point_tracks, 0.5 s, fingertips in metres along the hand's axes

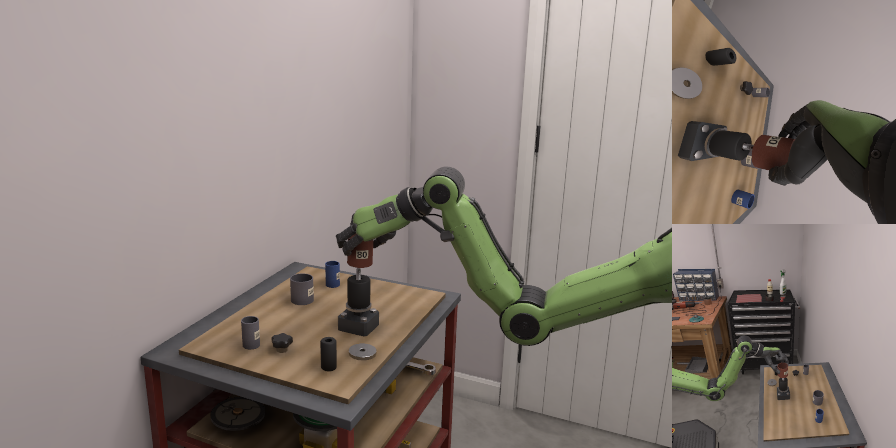R 50 43 1321, -28 42 86, -92 13 -36, 46, tips 15 15 125, 23 76 125, 6 76 126, -10 42 56. Base. Camera 647, -1 -95 -31
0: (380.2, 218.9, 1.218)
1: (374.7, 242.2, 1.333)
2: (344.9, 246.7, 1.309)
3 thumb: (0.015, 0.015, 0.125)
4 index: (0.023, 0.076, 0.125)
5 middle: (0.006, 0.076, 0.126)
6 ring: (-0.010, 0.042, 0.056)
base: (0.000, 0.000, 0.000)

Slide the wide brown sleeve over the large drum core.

0: (378.6, 228.3, 1.223)
1: (369.9, 251.2, 1.335)
2: (346.9, 255.1, 1.317)
3 thumb: (0.014, 0.030, 0.123)
4 index: (0.023, 0.069, 0.124)
5 middle: (0.006, 0.067, 0.124)
6 ring: (-0.010, 0.043, 0.056)
